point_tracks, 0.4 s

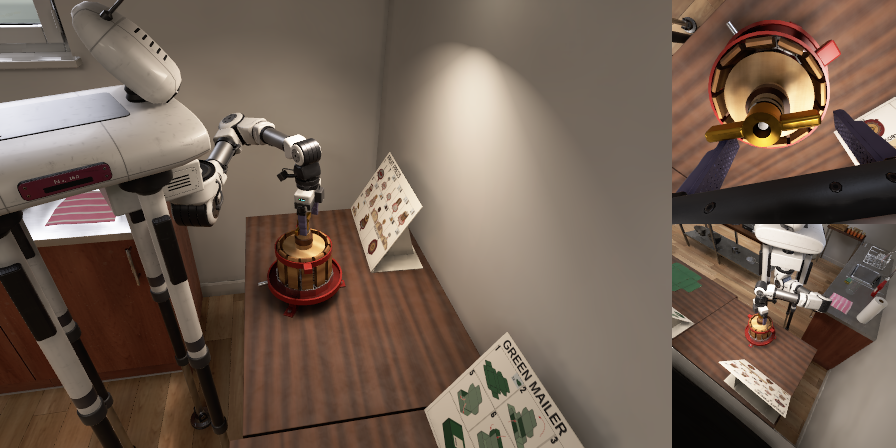R -80 -10 1219, 0 82 57, 25 -55 79, 103. Base. Camera 1730, 2 -82 -57
0: (306.8, 184.9, 1.150)
1: (301.9, 231.4, 1.170)
2: (314.2, 208.9, 1.268)
base: (0.000, 0.000, 0.000)

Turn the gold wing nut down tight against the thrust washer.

0: (297.1, 173.8, 1.209)
1: (292.5, 218.3, 1.227)
2: (305.0, 197.9, 1.326)
